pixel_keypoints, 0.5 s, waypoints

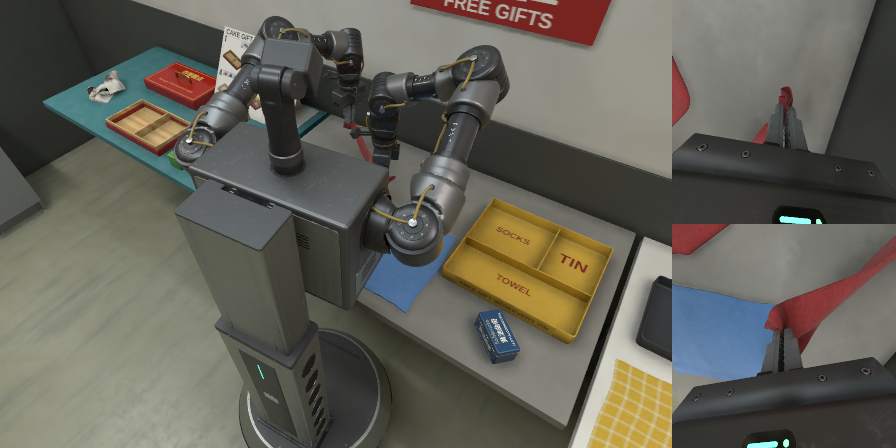R 137 -142 1268, 4 67 74, 20 -73 65, 4. L 46 -362 1472, 4 67 74, 72 -53 44, 4. Base. Camera 979, -4 -67 -74

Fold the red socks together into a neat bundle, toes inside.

R546379499543433497545423502 L511295499515339501508345498 B422494593
